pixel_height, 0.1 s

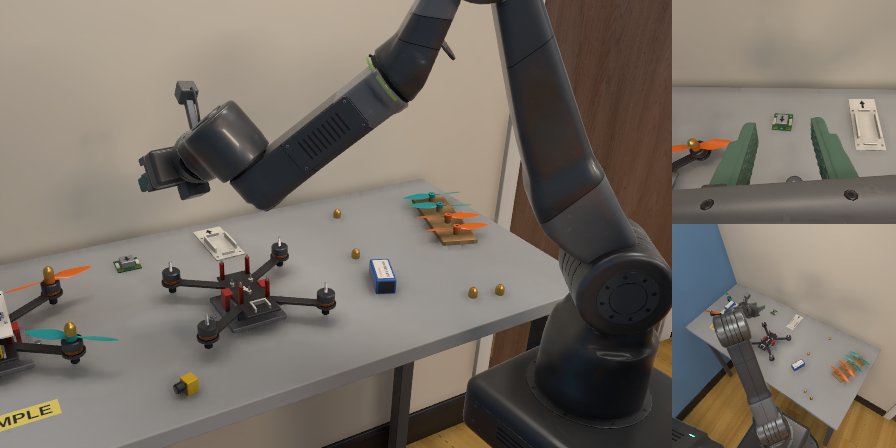R -242 415 958, -52 53 66, 79 2 61, 44. Camera 624, 1 45 89, 100 -3 0

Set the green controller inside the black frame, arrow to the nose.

R146191172495506496500
